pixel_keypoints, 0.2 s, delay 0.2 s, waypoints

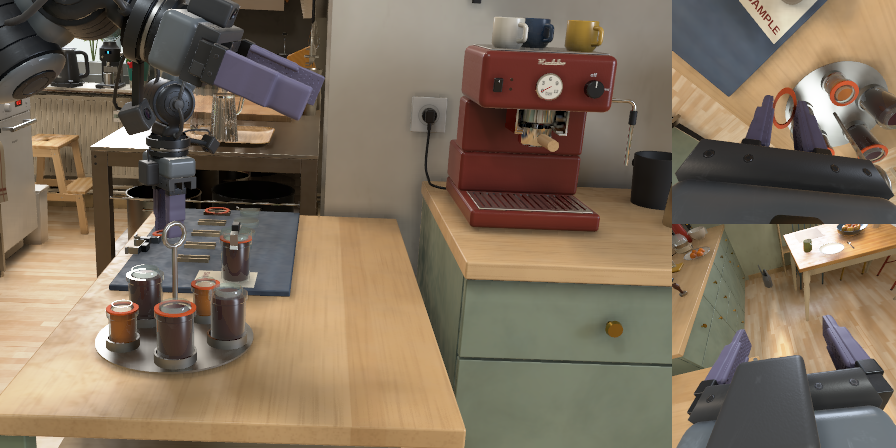R -31 -115 663, 91 41 3, -8 27 -96, 94. L -277 5 1260, -5 96 27, 63 24 -73, 28. Base. Camera 1302, 4 -96 -28

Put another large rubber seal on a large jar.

R339216499472294500455314500 L309421438319538441303528437 B500500500
